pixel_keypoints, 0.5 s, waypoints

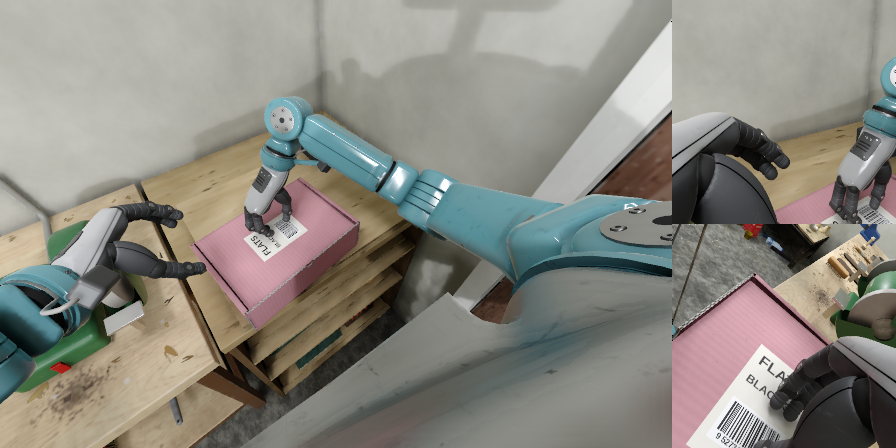R -126 -2 594, 10 54 83, -74 60 -30, 29, tips 15 25 124, 22 69 125, 4 69 125. L -207 24 375, 45 9 89, 57 74 -36, 74, tips 16 -2 124, 21 -91 126, 4 -91 126. Base. Head -34 52. Camera 582, 0 -62 -78

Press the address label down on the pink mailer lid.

R420474448451512459429538455t500500500i499505501m500504502 L231518502359564503335489499t500500500i500500500m500500500 B500500500
